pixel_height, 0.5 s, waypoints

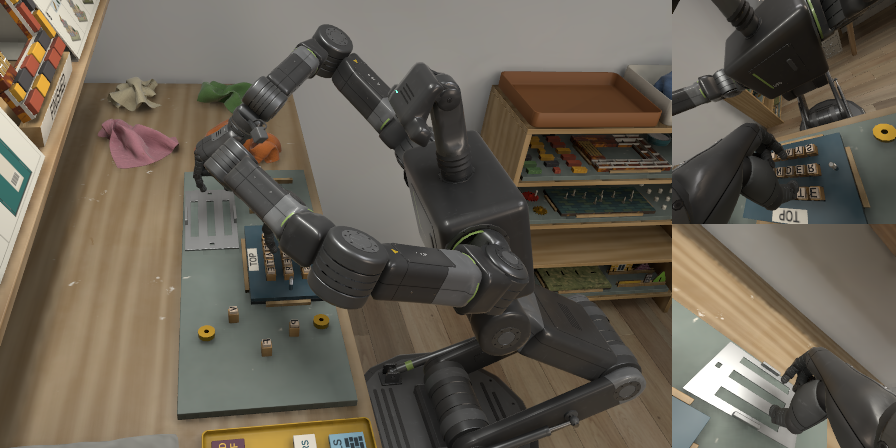R -195 800 1218, 0 100 1, -98 0 -17, 21, tips 15 22 124, 15 72 126, 7 44 74, -10 40 66, -22 39 60. L -34 798 1031, 0 100 0, -84 0 -54, 21, tips 15 -22 124, 15 -72 126, 6 -44 73, -10 -40 64, -22 -40 59. Base. Camera 894, 5 58 81, 100 -8 0

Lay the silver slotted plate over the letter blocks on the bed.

R207196082500500501499t500500500i500500500m500499500r500500499l500500500 L234281096500391500501t500499500i500500500m500500502r500500502l500500500 B499500500
